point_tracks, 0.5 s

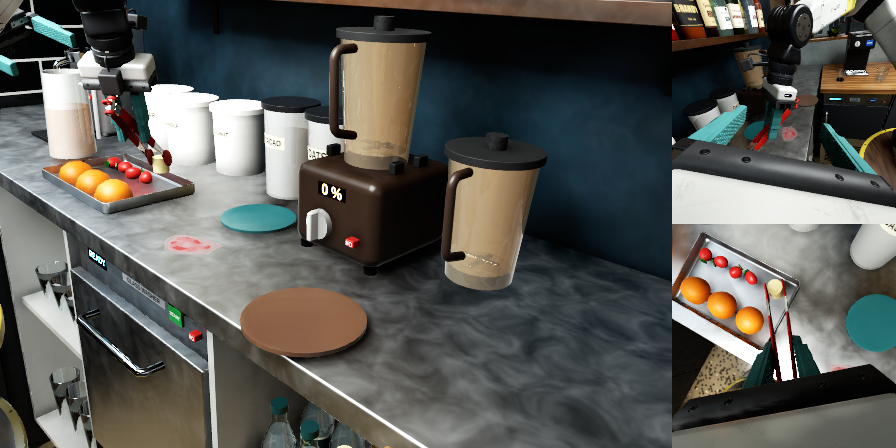R -357 -160 1052, -2 75 67, 100 5 -4, 28. L -506 -294 1020, 85 42 -31, -51 58 -63, 110. Camera 1343, 4 -93 -37
0: (117.5, 70.3, 0.972)
1: (119.7, 132.0, 1.052)
2: (146.3, 133.2, 1.051)
10: (-8.0, 29.3, 1.057)
11: (6.7, 67.3, 0.979)
12: (69.6, 37.0, 1.061)

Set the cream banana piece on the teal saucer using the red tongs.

0: (126.7, 62.7, 0.955)
1: (138.9, 126.0, 1.039)
2: (159.0, 128.7, 1.025)
10: (-8.0, 29.3, 1.057)
11: (6.9, 67.3, 0.979)
12: (69.6, 36.9, 1.061)
